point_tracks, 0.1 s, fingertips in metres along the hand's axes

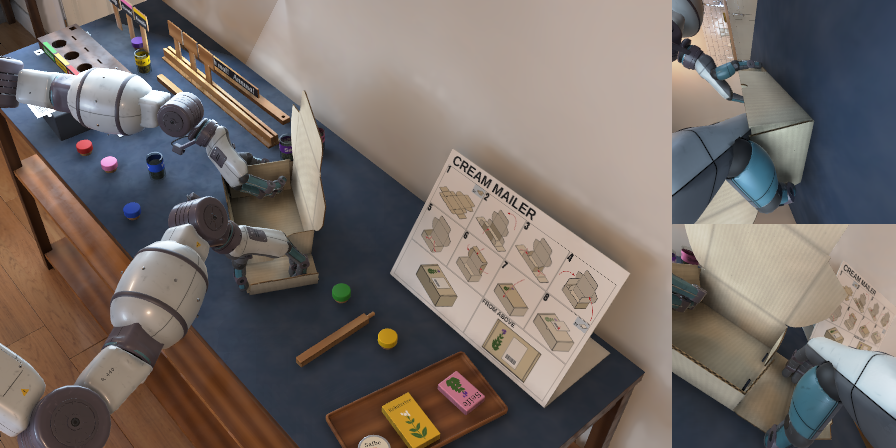R -138 109 1725, 4 69 72, 96 -21 15, 85, tips 21 5 153, 30 110 155, 6 110 155. L -143 -106 1918, 82 16 56, -27 -75 61, 28, tips 22 -34 153, 30 -86 154, 6 -78 155. Base. Camera 1324, 0 -70 -71
0: (262.3, 236.3, 1.639)
1: (243.1, 281.7, 1.717)
2: (292.9, 270.3, 1.733)
3 thumb: (0.021, 0.005, 0.153)
4 index: (0.030, 0.110, 0.155)
5 middle: (0.006, 0.110, 0.155)
10: (226.1, 166.3, 1.851)
11: (270.3, 169.1, 1.933)
12: (275.0, 184.2, 1.904)
13 thumb: (0.022, -0.034, 0.153)
14 index: (0.030, -0.086, 0.154)
15 middle: (0.006, -0.078, 0.155)
base: (0.000, 0.000, 0.000)

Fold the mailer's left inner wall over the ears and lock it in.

0: (263.4, 238.8, 1.643)
1: (243.2, 283.8, 1.720)
2: (292.6, 273.2, 1.738)
5 middle: (0.005, 0.110, 0.155)
10: (225.4, 167.4, 1.856)
11: (271.5, 173.7, 1.927)
12: (273.6, 181.0, 1.913)
13 thumb: (0.023, -0.052, 0.148)
14 index: (0.030, -0.073, 0.151)
15 middle: (0.006, -0.072, 0.152)
